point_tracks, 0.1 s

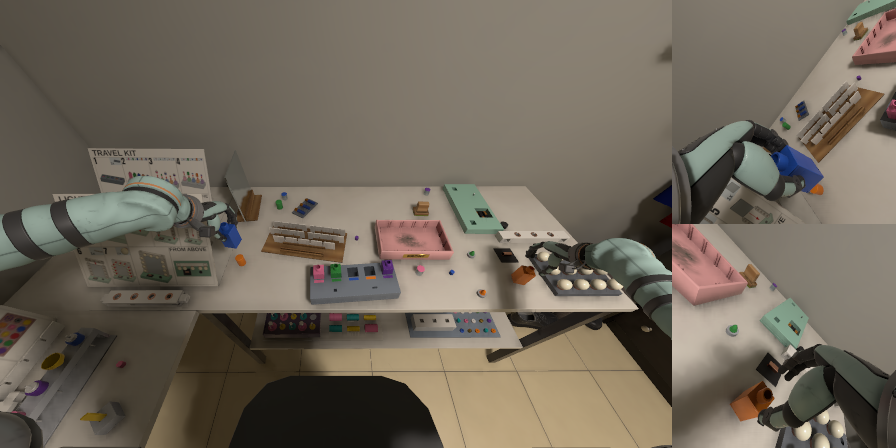R 601 119 671, 0 68 73, 6 -73 68, 50, tips 12 9 105, 20 71 106, 5 71 106. L -269 18 555, 0 67 74, -18 73 -66, 27, tips 13 -19 104, 20 -58 105, 6 -59 104. Base. Head 0 45. Camera 673, 0 -68 -74
0: (565.9, 237.3, 0.583)
1: (542.2, 273.0, 0.647)
2: (529.5, 253.2, 0.694)
3: (0.012, 0.009, 0.105)
4: (0.020, 0.071, 0.106)
5: (0.005, 0.071, 0.106)
10: (205.5, 192.9, 0.466)
11: (221.3, 237.6, 0.539)
12: (230.8, 223.4, 0.570)
13: (0.013, -0.019, 0.104)
14: (0.020, -0.058, 0.105)
15: (0.006, -0.059, 0.104)
base: (0.000, 0.000, 0.000)
head: (0.001, 0.786)

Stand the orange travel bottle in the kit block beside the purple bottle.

0: (564.7, 238.7, 0.586)
1: (539.1, 273.8, 0.651)
2: (530.1, 254.2, 0.697)
3: (0.012, 0.008, 0.105)
10: (205.6, 192.8, 0.466)
11: (223.0, 235.2, 0.544)
12: (229.5, 225.5, 0.565)
13: (0.015, -0.032, 0.101)
14: (0.019, -0.051, 0.103)
15: (0.006, -0.053, 0.103)
